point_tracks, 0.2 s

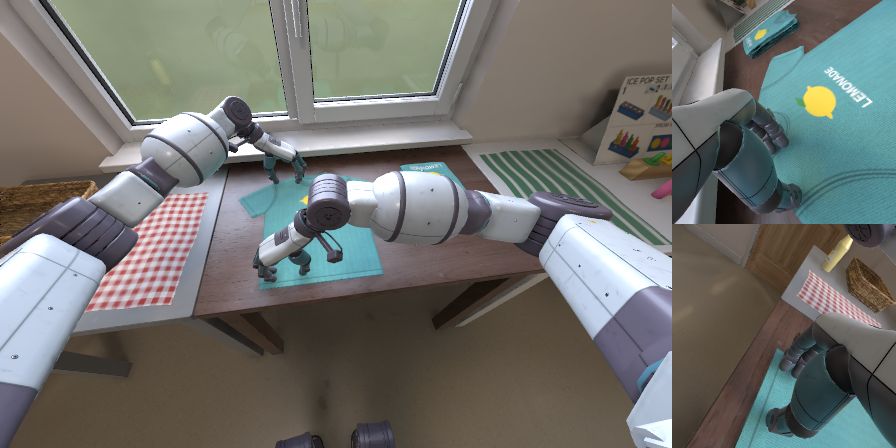R -126 125 578, 0 62 79, -99 11 -9, 56, tips 21 20 153, 30 96 155, 6 97 154. L -177 -162 804, 0 62 79, -99 10 -8, 56, tips 21 -20 153, 29 -96 155, 6 -96 154. Base. Head -8 52. Camera 562, 0 -62 -79
0: (276.9, 246.2, 0.484)
1: (301.1, 269.4, 0.582)
2: (271.4, 273.1, 0.575)
3: (0.021, 0.020, 0.153)
4: (0.030, 0.096, 0.155)
5: (0.006, 0.097, 0.154)
10: (279.5, 148.3, 0.710)
11: (275.1, 178.7, 0.801)
12: (296.4, 176.9, 0.807)
13: (0.021, -0.020, 0.153)
14: (0.029, -0.096, 0.155)
15: (0.006, -0.096, 0.154)
base: (0.000, 0.000, 0.000)
head: (-0.140, 0.906)

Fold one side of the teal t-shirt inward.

0: (276.9, 246.3, 0.484)
1: (301.3, 269.4, 0.582)
2: (271.2, 273.1, 0.575)
3: (0.021, 0.019, 0.153)
5: (0.006, 0.096, 0.154)
10: (279.8, 148.6, 0.710)
11: (275.5, 178.9, 0.801)
12: (296.7, 177.1, 0.808)
head: (-0.141, 0.906)
